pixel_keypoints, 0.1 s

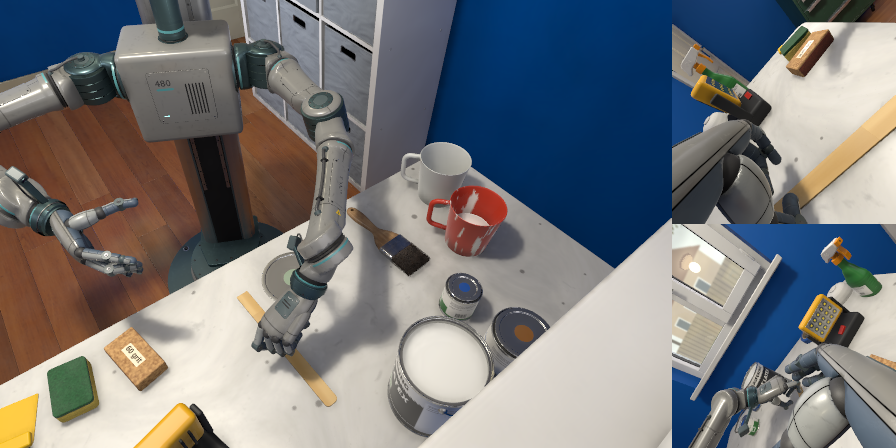R -347 15 749, 97 -16 17, 22 88 -43, 93, tips 15 -10 122, 21 103 119, 5 105 123, -13 105 120, -28 102 98. L -96 223 837, 6 73 68, 76 -47 44, 19, tips 17 -22 105, 17 -74 106, 6 -37 87, -8 -32 79, -18 -33 71. Camera 815, 2 -66 -75

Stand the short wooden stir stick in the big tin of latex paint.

R219530500t500500500i499500500m500500501r500500500 L440622509457663515438684512t500500499i500500500m500500500r500500500l500500500
